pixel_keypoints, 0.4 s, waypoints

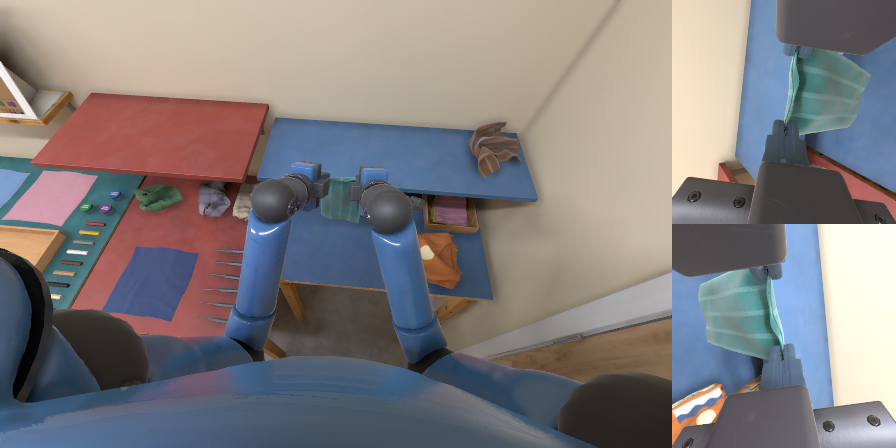R 63 -103 677, -11 -37 92, 4 -93 -37, 3. L -32 -111 682, 33 -32 89, -8 93 37, 3. Base. Camera 1755, 0 -52 -86

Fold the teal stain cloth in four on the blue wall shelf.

R539421527527410519528400522 L467413526488405518488396522 B500500500
